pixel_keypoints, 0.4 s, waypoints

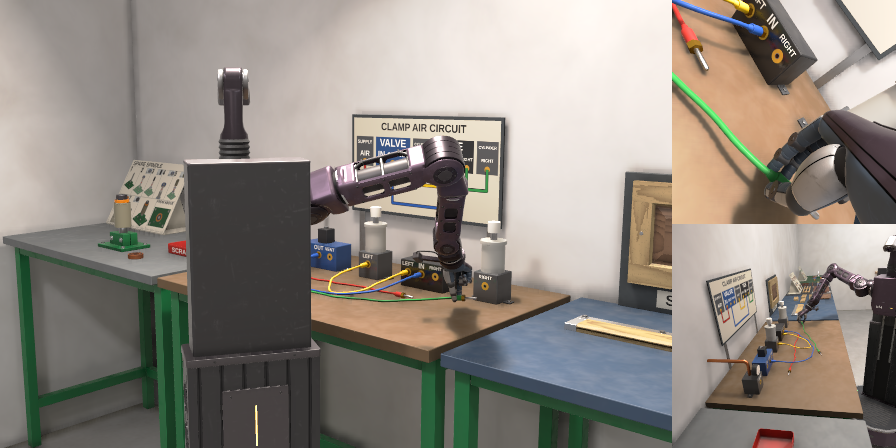R 303 184 2033, 12 97 21, 32 -23 92, 7, tips 12 28 104, 20 47 106, 5 49 105, -8 34 50, -18 33 45. Base. Camera 549, 0 -99 -16

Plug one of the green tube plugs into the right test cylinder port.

R608525494619591500619587497t503524489i498487495m500488494r500501497l500501498 B500500500
